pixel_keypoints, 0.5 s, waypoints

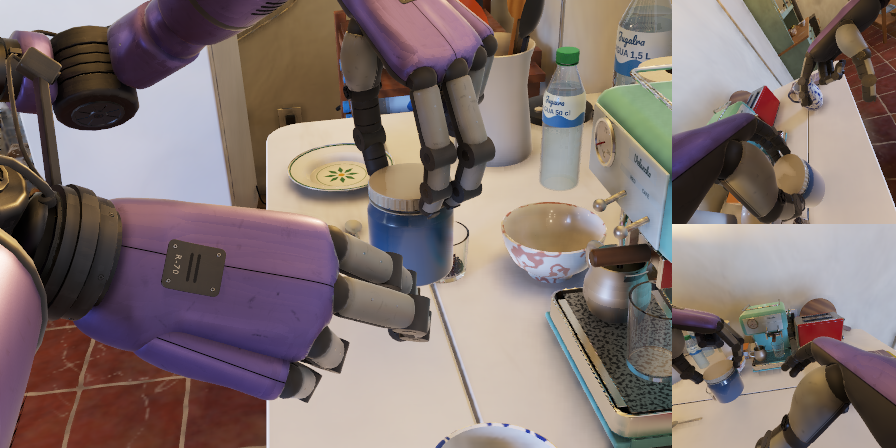R -26 69 747, 23 29 93, 96 7 -26, 150, tips 26 -6 218, 42 170 220, 11 170 219, -17 70 116, -37 68 104. L 83 -55 928, 8 86 51, -58 -37 73, 86, tips 27 -24 218, 42 -136 219, 11 -137 220, -17 -75 98, -39 -74 89. Camera 1439, -7 -86 -50

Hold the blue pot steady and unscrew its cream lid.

R444687563421646562577693546t500500500m500500500l500500500 L542380441522507440574557447t502468496i498515498m500517496r500499499l501500500
